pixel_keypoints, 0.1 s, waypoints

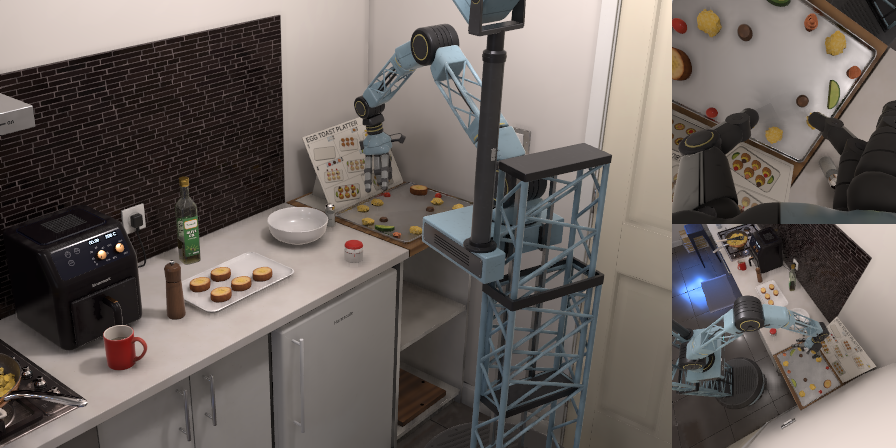R 177 -162 3228, 22 91 35, -28 40 -87, 68, tips 0 -47 176, 30 125 157, 0 45 178, -30 124 157. Camera 1354, 0 -91 -42

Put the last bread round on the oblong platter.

R545383509554422511550437508t500500500i500499501m500501500r500500500
